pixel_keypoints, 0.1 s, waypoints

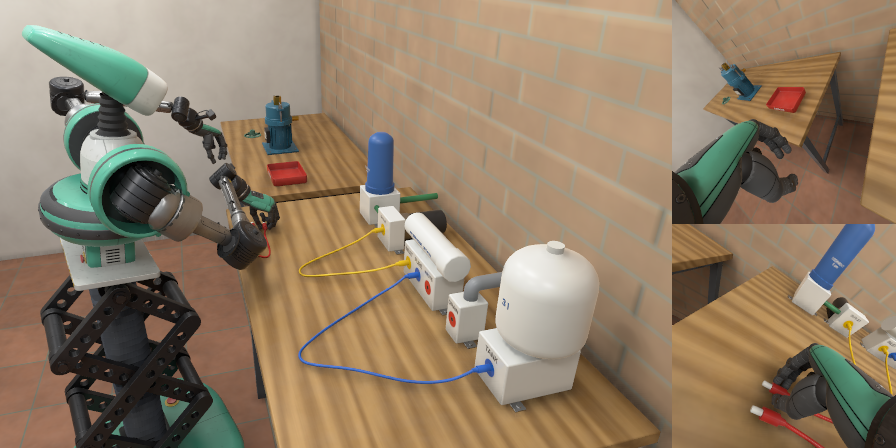R -222 1 1727, 4 84 55, 98 -14 13, 11, tips 15 30 125, 24 55 126, 6 56 126, -10 40 65, -21 39 59. L -410 -229 1890, 14 91 39, -42 41 -81, 30, tips 15 -24 124, 24 -69 125, 6 -69 125, -10 -40 66, -21 -39 60. Base. Camera 793, -1 -89 -45

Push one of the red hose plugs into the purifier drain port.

R428427479429478480435477479t503524491i497489495m499491495r500500496l501501496 L374349500376404498387396502t500500500i500498500m500499500r500500499l500500500 B500501500
